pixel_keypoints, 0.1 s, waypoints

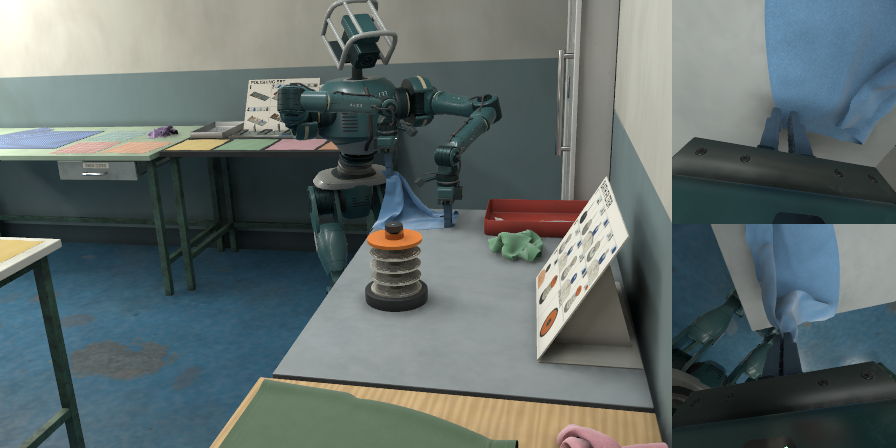R 171 -168 2294, 6 95 31, -26 32 -91, 2. L 345 -4 2202, 6 95 30, 28 -30 91, 12. Base. Camera 712, -6 -95 -31

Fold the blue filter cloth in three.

R550365499553418502551422498 L611441501611496500610499504 B500501500
